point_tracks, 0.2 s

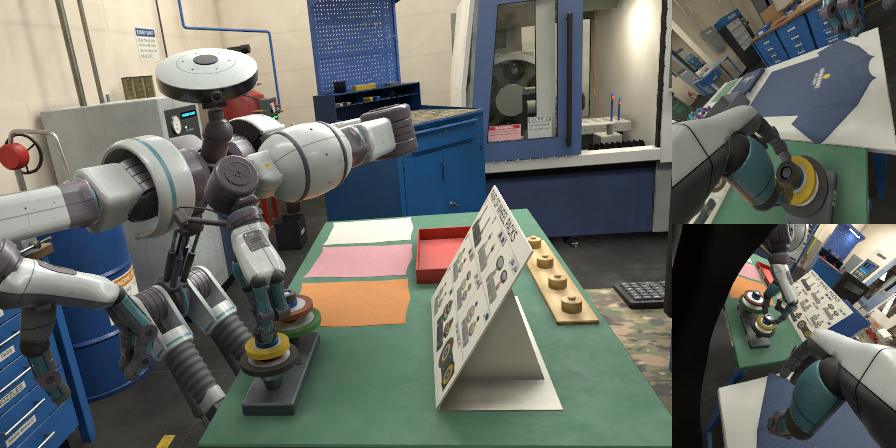R -291 181 657, 11 96 27, 80 -25 55, 58, tips 21 18 154, 30 97 155, 6 97 155. L -118 170 915, 11 96 28, -53 -18 83, 17, tips 14 -30 153, 30 -80 155, 9 -56 87. Base. Camera 546, -11 -95 -28
0: (70.1, 280.7, 0.624)
1: (58.8, 386.4, 0.635)
2: (126.6, 360.5, 0.679)
3: (0.021, 0.018, 0.154)
4: (0.030, 0.097, 0.155)
5: (0.006, 0.097, 0.155)
10: (254.2, 257.1, 0.882)
11: (260.0, 320.4, 0.931)
12: (269.4, 327.9, 0.899)
13: (0.014, -0.030, 0.153)
14: (0.030, -0.080, 0.155)
15: (0.009, -0.056, 0.087)
base: (0.000, 0.000, 0.000)

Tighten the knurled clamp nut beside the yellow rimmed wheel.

0: (70.0, 280.6, 0.625)
1: (58.6, 386.3, 0.635)
2: (126.6, 360.3, 0.679)
3: (0.022, 0.018, 0.154)
10: (254.4, 257.2, 0.882)
11: (262.4, 322.2, 0.924)
12: (267.4, 326.2, 0.907)
13: (0.010, -0.046, 0.152)
14: (0.035, -0.065, 0.152)
15: (0.009, -0.056, 0.086)
